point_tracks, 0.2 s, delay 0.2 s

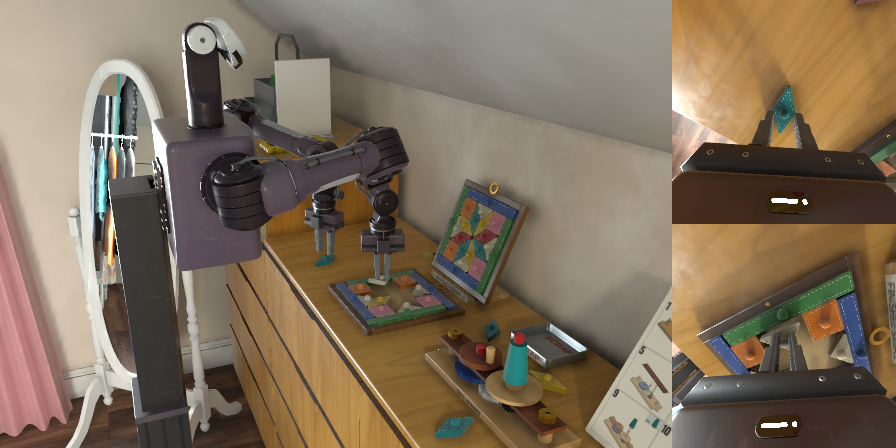R 122 133 1581, 2 94 35, 100 -2 0, 13. L -32 74 1761, 1 94 35, 80 20 -56, 28. Base. Camera 1759, -2 -94 -35
0: (381.6, 230.8, 1.539)
1: (374.9, 273.1, 1.581)
2: (387.3, 272.9, 1.581)
10: (323.1, 209.6, 1.719)
11: (330.6, 249.8, 1.747)
12: (317.6, 246.2, 1.774)
base: (0.000, 0.000, 0.000)

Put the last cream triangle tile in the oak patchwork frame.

0: (381.2, 233.6, 1.543)
1: (376.9, 275.6, 1.585)
2: (384.6, 275.4, 1.585)
10: (323.1, 213.1, 1.722)
11: (330.6, 253.2, 1.750)
12: (317.6, 249.5, 1.777)
